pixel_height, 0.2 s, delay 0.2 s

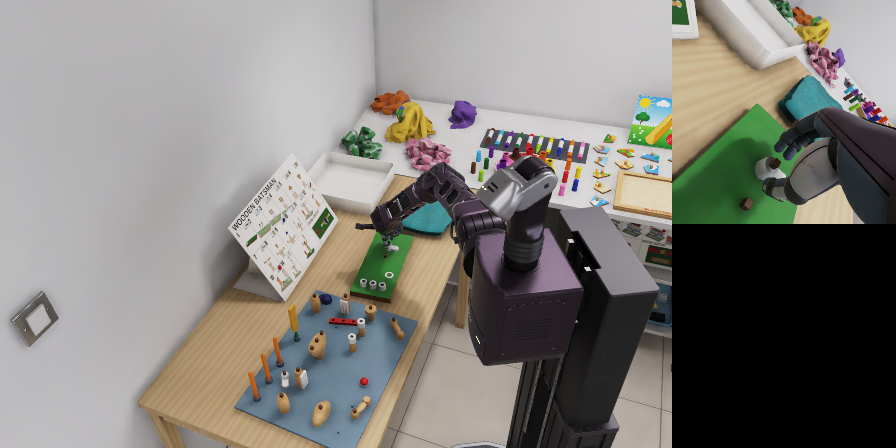R 72 1271 1441, 1 100 2, 29 -3 96, 28, tips 13 19 105, 20 60 105, 5 60 105, -9 34 53, -19 34 48. Base. Camera 1335, -5 63 77, 100 8 0

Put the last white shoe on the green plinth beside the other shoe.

R374248097499494500527t500486500i500513500m500514500r500500503l501500501 B500500500
